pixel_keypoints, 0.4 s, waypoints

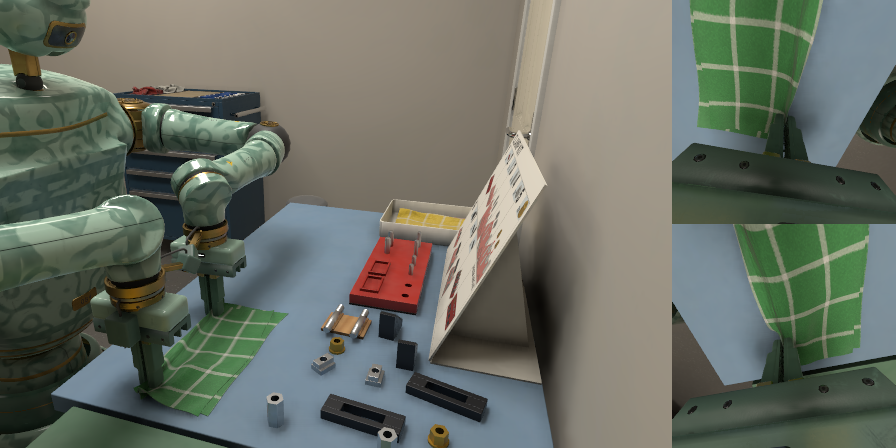R -248 203 620, -1 93 36, 96 11 -26, 3. L -207 141 786, 0 94 34, -96 -9 27, 4. Base. Camera 430, 2 -93 -36

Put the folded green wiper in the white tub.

R304609500306722501325729499 L371526500371621501386625499 B500500500
